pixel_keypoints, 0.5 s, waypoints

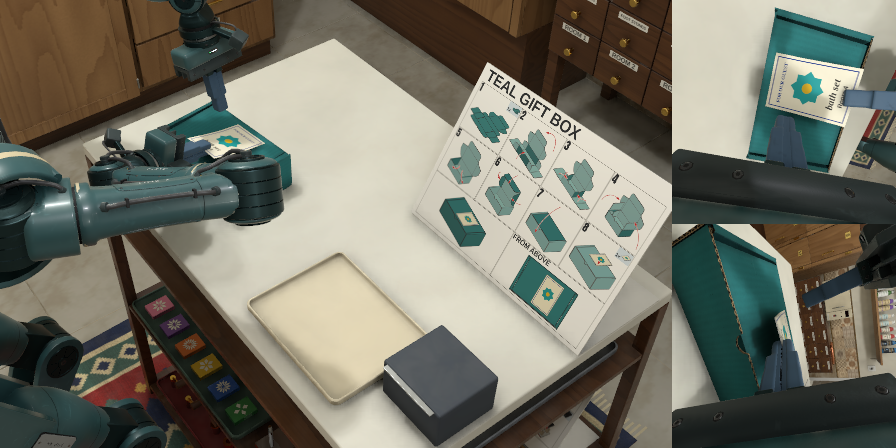R -230 -130 1570, 57 -32 76, 21 -83 -51, 0. L -206 -214 1615, 16 81 57, -73 49 -48, 0. Base. Camera 1108, -1 -71 -70

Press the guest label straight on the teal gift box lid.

R316419503365397502367383502 L369235496380331497389324497 B500500500
